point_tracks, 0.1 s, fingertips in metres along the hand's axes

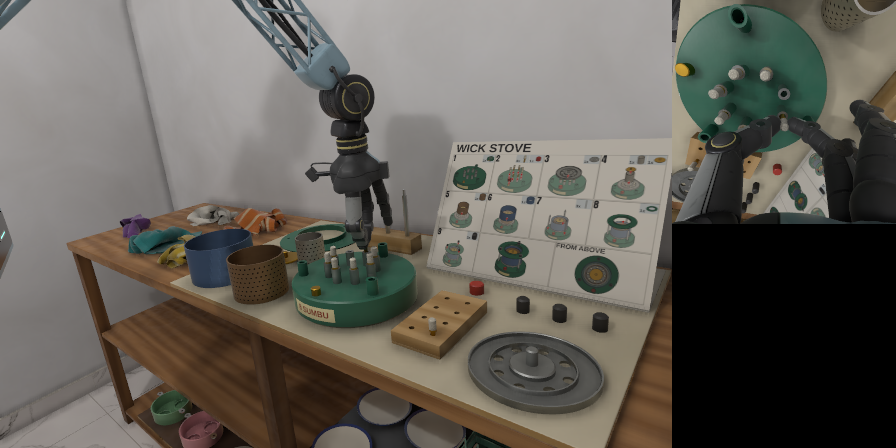R 58 23 903, 14 93 35, 30 -38 87, 6, tips 0 -16 175, 30 95 176, 0 14 178, -30 97 176. Camera 419, -12 -95 -28
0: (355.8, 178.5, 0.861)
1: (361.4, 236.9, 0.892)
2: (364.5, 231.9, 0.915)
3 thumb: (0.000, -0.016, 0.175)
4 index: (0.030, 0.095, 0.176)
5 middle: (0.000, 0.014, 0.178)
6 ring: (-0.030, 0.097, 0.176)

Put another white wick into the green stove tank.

0: (356.5, 184.6, 0.865)
1: (362.5, 241.9, 0.898)
2: (364.9, 237.9, 0.916)
3 thumb: (0.000, -0.004, 0.170)
5 middle: (0.000, -0.005, 0.169)
